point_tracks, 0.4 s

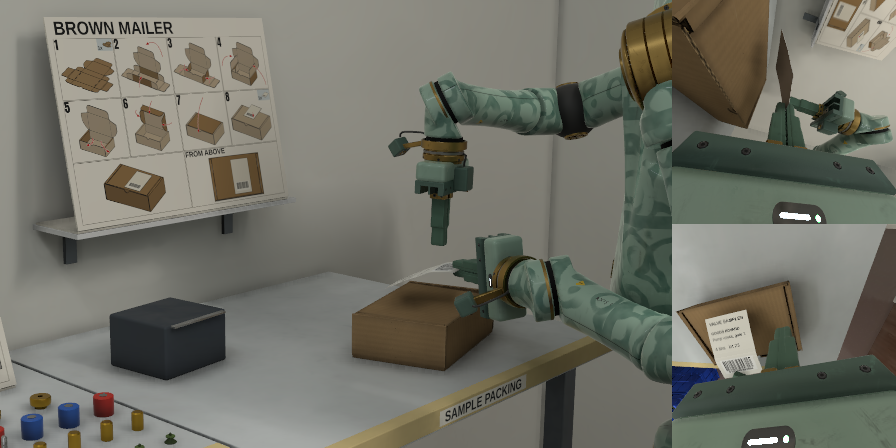R 160 21 1679, -4 98 18, 43 -15 89, 0. L 182 64 1560, -44 -9 90, -8 -99 -14, 0. Base. Camera 1280, 1 -98 -19
0: (442.3, 159.2, 1.657)
1: (435.9, 237.3, 1.670)
2: (440.5, 235.3, 1.688)
10: (510.3, 278.3, 1.453)
11: (461.3, 260.3, 1.559)
12: (462.3, 274.2, 1.561)
base: (0.000, 0.000, 0.000)

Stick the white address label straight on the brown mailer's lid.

0: (441.8, 159.4, 1.657)
1: (435.4, 237.6, 1.670)
2: (439.9, 235.5, 1.688)
10: (517.6, 282.3, 1.478)
11: (469.3, 264.4, 1.585)
12: (470.2, 277.9, 1.587)
